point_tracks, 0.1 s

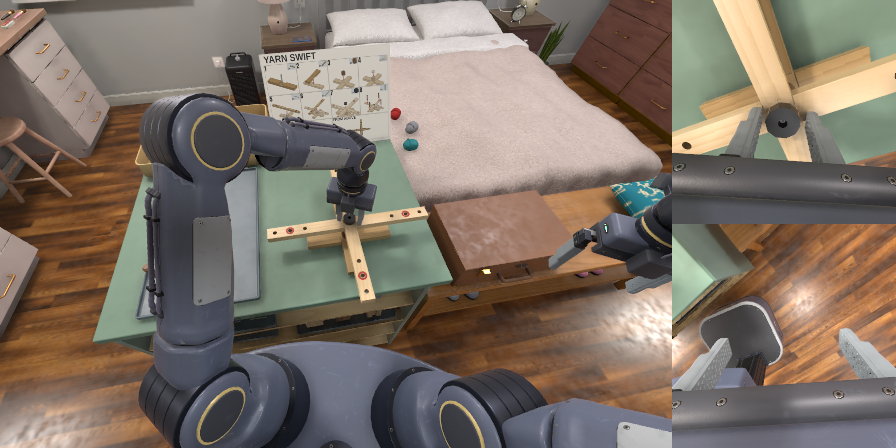R 443 84 479, 0 57 82, 93 31 -22, 110. L 37 -16 740, 0 58 82, 96 21 -15, 44. Base. Camera 693, 0 -58 -82
0: (660.0, 234.4, 0.381)
1: (551.9, 259.5, 0.493)
2: (637.5, 285.6, 0.465)
10: (350.9, 186.2, 0.642)
11: (360.7, 219.7, 0.735)
12: (337.3, 214.6, 0.745)
base: (0.000, 0.000, 0.000)

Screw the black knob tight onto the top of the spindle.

0: (659.8, 234.3, 0.381)
1: (551.8, 259.4, 0.493)
2: (637.3, 285.5, 0.465)
10: (350.6, 186.2, 0.643)
11: (360.2, 214.9, 0.745)
12: (337.0, 219.5, 0.736)
